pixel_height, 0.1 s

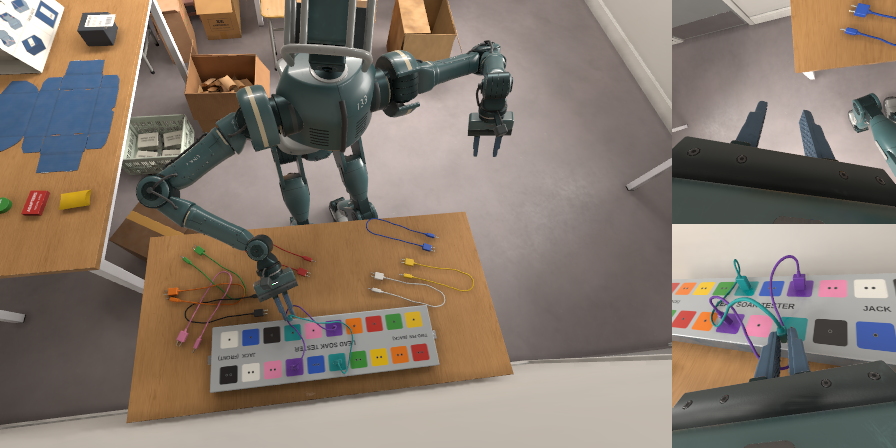R -95 953 143, 36 54 -76, -90 0 -43, 11. L 481 788 597, 24 93 -28, -93 31 20, 42. Base. Camera 1045, 4 91 41, 100 -4 0

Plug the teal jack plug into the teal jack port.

R287313091500500500489 L484151256 B500500500
